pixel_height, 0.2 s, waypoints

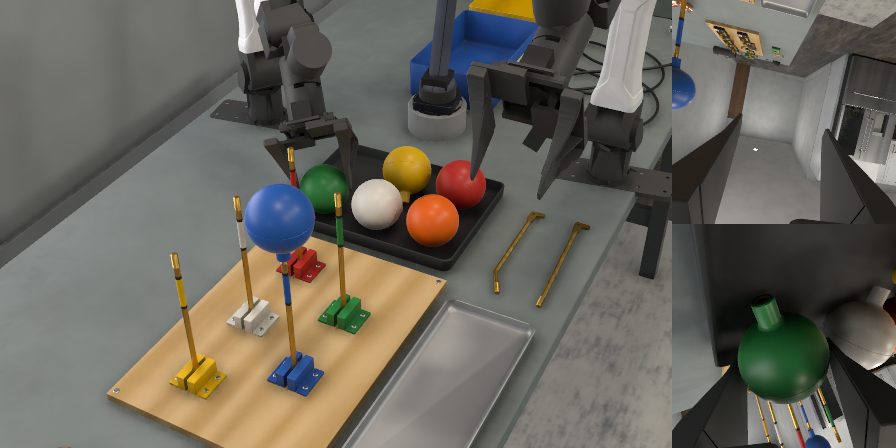R -54 799 1152, 13 68 -72, 98 -19 0, 75. L 163 579 839, -46 41 -79, 86 1 -50, 75. Camera 842, -3 60 80, 100 4 0

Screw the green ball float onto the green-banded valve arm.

R324189039500500500500 L507178263500500500499
